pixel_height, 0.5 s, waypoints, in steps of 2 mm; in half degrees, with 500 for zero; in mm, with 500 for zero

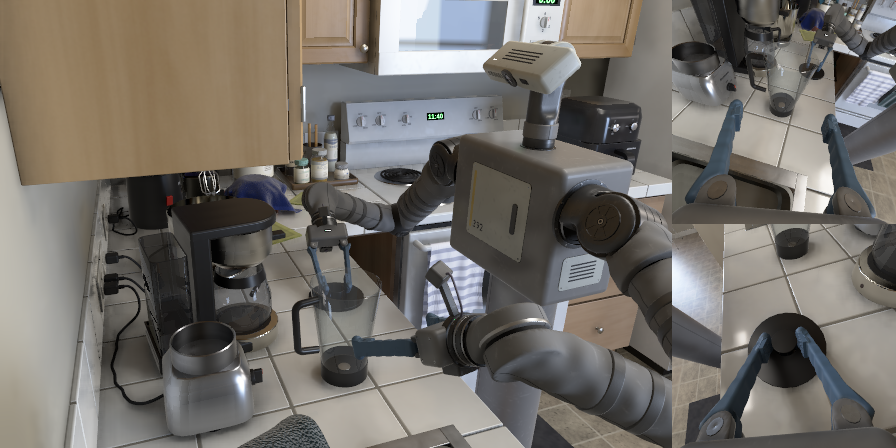R 8 616 1156, 18 61 -77, -98 0 -22, 38. L 101 469 722, -44 46 77, 87 0 50, 124. Camera 1559, 0 37 93, 100 -1 0

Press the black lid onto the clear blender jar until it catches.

R335272490500501500495 L397334545
